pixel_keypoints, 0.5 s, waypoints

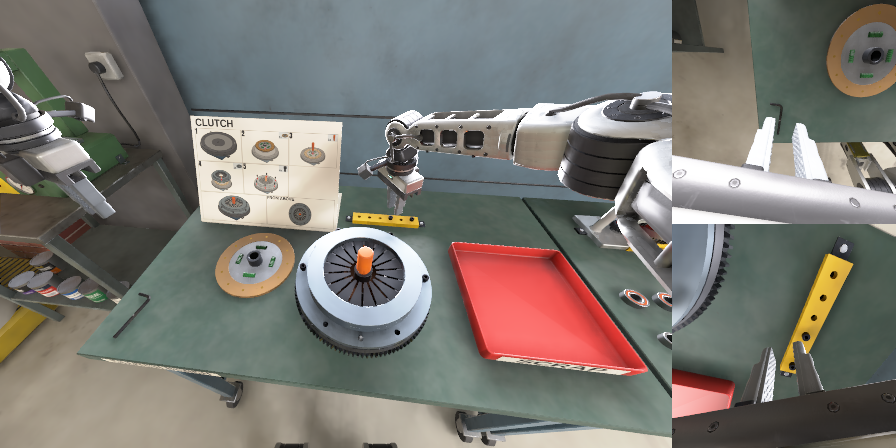R 157 -46 600, 9 67 74, -43 -64 64, 22. L -419 -28 394, 0 71 70, 94 24 -24, 22. Base. Head 0 45. Camera 491, 0 -71 -71

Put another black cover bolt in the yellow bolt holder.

R565413451557484448558468454 L198376500 B500500500
